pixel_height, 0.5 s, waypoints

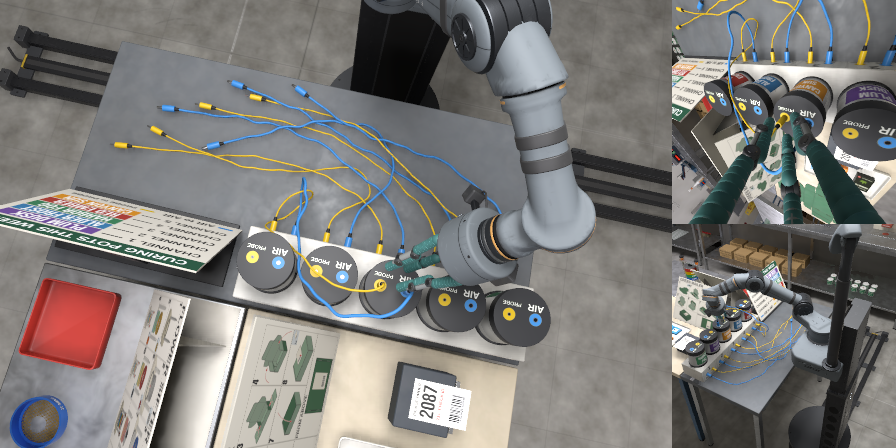R 138 802 82, -49 86 -13, 74 49 47, 30. Base. Camera 1058, 3 98 20, 100 -3 0

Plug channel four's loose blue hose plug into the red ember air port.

R403246291517483506496 B500500500
